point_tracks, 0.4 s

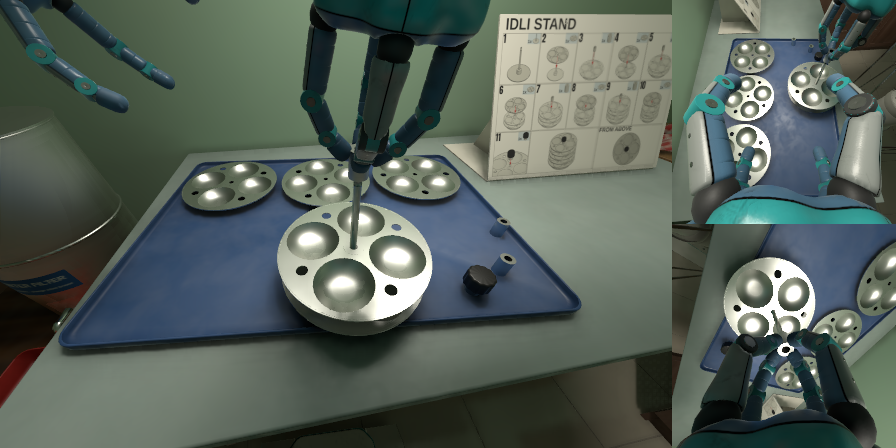R 21 -60 180, -11 61 79, 9 -78 62, 12, tips 0 -12 123, 14 0 123, 0 14 123, -12 0 123. L -168 -166 204, 78 41 46, 49 4 -87, 114, tips 0 64 123, 64 0 123, 0 -64 123, -64 0 123. Base. Head -6 42. Camera 257, 0 -74 -67
0: (424.6, -128.3, 0.085)
1: (360.9, 159.8, 0.170)
2: (361.5, 136.6, 0.190)
3: (0.000, -0.012, 0.123)
4: (0.014, 0.000, 0.123)
5: (0.000, 0.014, 0.123)
6: (-0.012, 0.000, 0.123)
10: (-61.9, -102.4, 0.149)
11: (126.7, -28.2, 0.146)
12: (162.3, 79.0, 0.263)
13: (0.000, 0.064, 0.123)
14: (0.064, 0.000, 0.123)
15: (0.000, -0.064, 0.123)
16: (-0.064, 0.000, 0.123)
base: (0.000, 0.000, 0.000)
head: (-0.104, 0.734)

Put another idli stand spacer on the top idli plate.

0: (410.3, -34.8, 0.101)
1: (358.6, 181.3, 0.189)
2: (359.1, 166.4, 0.202)
3: (0.000, -0.006, 0.120)
4: (0.008, 0.000, 0.120)
5: (0.003, 0.005, 0.119)
6: (-0.004, 0.000, 0.119)
10: (-62.3, -103.3, 0.149)
11: (126.8, -28.6, 0.146)
12: (162.3, 78.7, 0.262)
14: (0.063, 0.000, 0.123)
15: (0.000, -0.063, 0.123)
16: (-0.063, 0.000, 0.124)
